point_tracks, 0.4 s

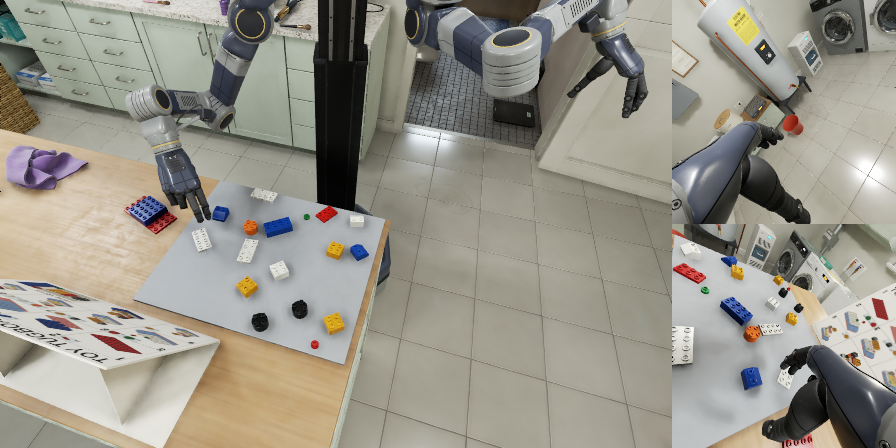R -327 -47 873, -2 65 76, 49 67 -56, 75, tips 15 1 124, 24 92 126, 6 92 125, -10 40 66, -21 39 60. L 594 -275 830, -2 65 76, -76 -50 41, 96, tips 15 12 123, 21 -106 124, 4 -106 125, -13 -107 122, -28 -104 102. Base. Camera 702, 2 -65 -76
0: (181.8, 164.0, 0.781)
1: (191.4, 190.6, 0.899)
2: (202.7, 216.3, 0.846)
3: (0.015, 0.001, 0.124)
4: (0.024, 0.092, 0.126)
5: (0.006, 0.092, 0.125)
6: (-0.010, 0.040, 0.066)
7: (-0.021, 0.039, 0.060)
10: (632.3, 47.1, 0.739)
11: (572.3, 92.0, 0.854)
12: (626.7, 110.8, 0.806)
13: (0.015, 0.012, 0.123)
14: (0.021, -0.106, 0.124)
15: (0.004, -0.106, 0.125)
16: (-0.013, -0.107, 0.122)
17: (-0.028, -0.104, 0.102)
base: (0.000, 0.000, 0.000)

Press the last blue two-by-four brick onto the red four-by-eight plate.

0: (200.3, 166.6, 0.778)
1: (201.7, 195.3, 0.890)
2: (225.5, 216.1, 0.849)
4: (0.024, 0.092, 0.125)
7: (-0.021, 0.039, 0.059)
10: (632.2, 47.2, 0.739)
11: (572.2, 92.1, 0.854)
12: (626.7, 110.9, 0.806)
